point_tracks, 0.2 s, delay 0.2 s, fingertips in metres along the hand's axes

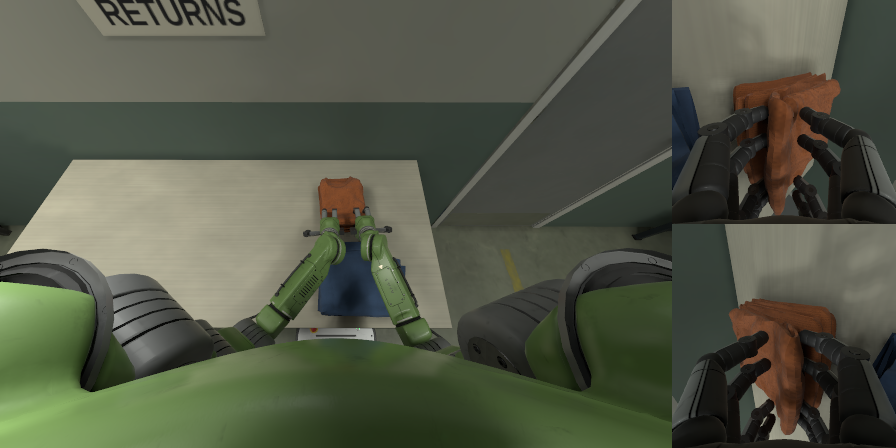R 93 -23 881, -7 -37 93, 4 93 37, 32, tips 18 -24 146, 18 24 146, -18 24 147, -18 -24 146. L -23 -17 878, -1 -37 93, -4 -93 -37, 33, tips 18 24 146, 18 -24 147, -18 -24 147, -18 25 147. Base. Head 0 63. Camera 871, 0 -45 -89
0: (364.7, 229.1, 0.770)
1: (358.7, 210.8, 0.872)
2: (358.7, 223.3, 0.891)
3 thumb: (0.018, -0.024, 0.146)
4 index: (0.018, 0.024, 0.146)
5 middle: (-0.018, 0.024, 0.147)
6 ring: (-0.018, -0.024, 0.146)
10: (328.9, 230.9, 0.767)
11: (328.9, 212.2, 0.869)
12: (329.5, 224.9, 0.888)
13 thumb: (0.018, 0.024, 0.146)
14 index: (0.018, -0.024, 0.147)
15 middle: (-0.018, -0.024, 0.147)
16 ring: (-0.018, 0.025, 0.147)
base: (0.000, 0.000, 0.000)
head: (-0.001, 1.098)

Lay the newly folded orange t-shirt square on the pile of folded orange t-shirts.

0: (365.7, 236.4, 0.757)
1: (359.5, 217.0, 0.859)
2: (359.5, 229.5, 0.878)
5 middle: (-0.018, 0.025, 0.147)
10: (329.4, 238.5, 0.754)
11: (329.1, 218.6, 0.855)
12: (329.8, 231.1, 0.875)
14 index: (0.018, -0.025, 0.147)
15 middle: (-0.018, -0.025, 0.147)
16 ring: (-0.018, 0.024, 0.146)
